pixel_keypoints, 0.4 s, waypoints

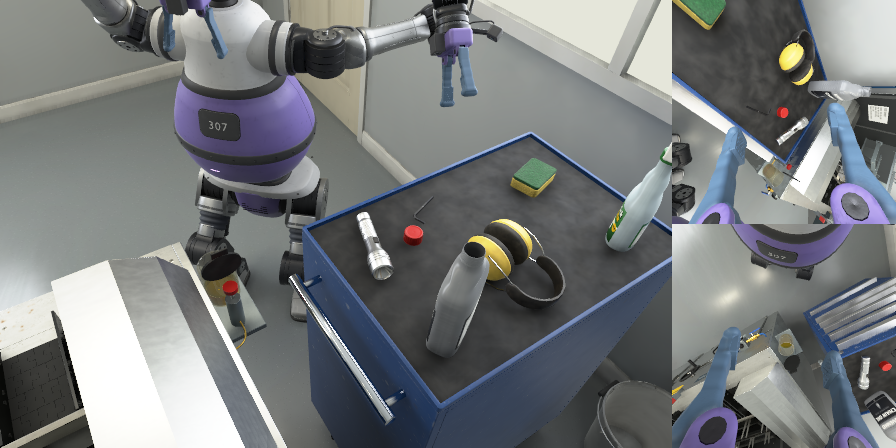R -284 -356 1015, -1 69 72, 97 18 -16, 100. L 245 -259 1014, 9 99 7, 15 6 -99, 100. Camera 1746, 1 -69 -72

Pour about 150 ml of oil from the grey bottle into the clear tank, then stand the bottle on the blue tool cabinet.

R347147500 L622239508628313494621337495
